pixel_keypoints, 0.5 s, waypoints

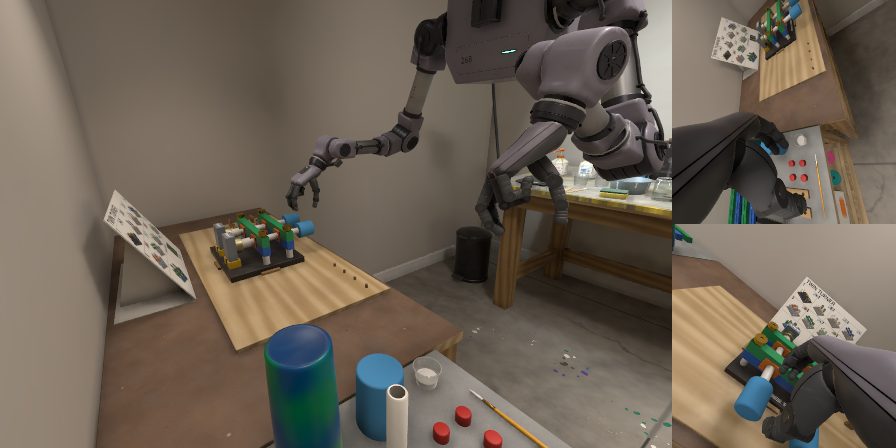R -108 -65 1121, -1 96 29, -83 15 -53, 60, tips 15 9 124, 24 84 125, 5 84 126, -11 41 65, -27 38 59. L 287 -3 483, 21 98 -3, 85 -20 -49, 65, tips 15 -7 125, 24 -86 125, 5 -87 125, -11 -40 66, -27 -37 60. Base. Camera 466, -5 -95 -32

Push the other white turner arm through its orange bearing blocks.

R472386541481435542466439543t500500500i500500500m500500500r500500500l500500500 L672380500725486498657504502t500500500i500500500m500499500r500500499l500500500 B500500500
